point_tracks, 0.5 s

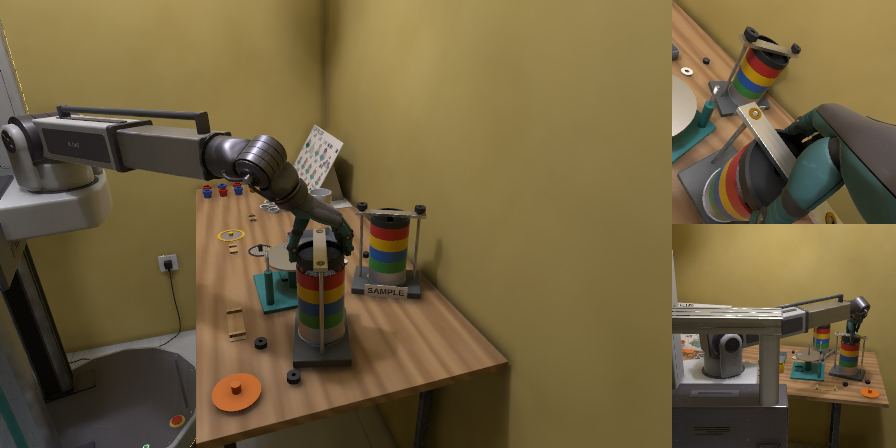R -32 53 806, -1 91 41, 90 -17 39, 93, tips 15 -10 122, 21 99 120, 4 99 123, -13 95 119, -28 94 102. Base. Camera 1376, 0 -91 -40
0: (318.7, 193.4, 0.757)
1: (292.9, 255.0, 0.784)
2: (344.4, 244.1, 0.828)
3: (0.015, -0.010, 0.122)
4: (0.021, 0.099, 0.120)
5: (0.004, 0.099, 0.123)
6: (-0.013, 0.095, 0.119)
7: (-0.028, 0.094, 0.102)
base: (0.000, 0.000, 0.000)

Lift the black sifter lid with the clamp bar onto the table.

0: (318.9, 188.4, 0.754)
1: (296.4, 249.7, 0.783)
2: (341.6, 240.4, 0.822)
3: (0.014, 0.004, 0.124)
4: (0.020, 0.091, 0.123)
5: (0.004, 0.095, 0.124)
6: (-0.012, 0.094, 0.120)
